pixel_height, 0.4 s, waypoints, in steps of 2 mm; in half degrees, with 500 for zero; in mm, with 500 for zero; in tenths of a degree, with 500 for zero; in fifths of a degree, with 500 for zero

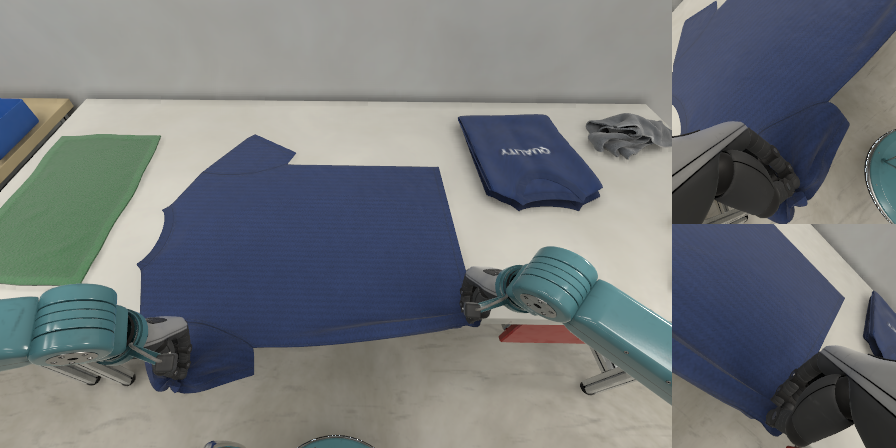R 246 558 233, 0 97 -26, 2 26 97, 0, tips 17 41 123, 22 56 126, 6 54 125. L -254 546 128, -1 89 -46, -2 -46 -89, 0, tips 14 -50 120, 22 -52 124, 3 -54 124. Base. Head 0 52. Camera 1394, 0 78 62, 100 0 0

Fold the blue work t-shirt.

R471316418500500500500t504536479i497472485m499488493 L174378424499500500500t505475484i497523487m502511495
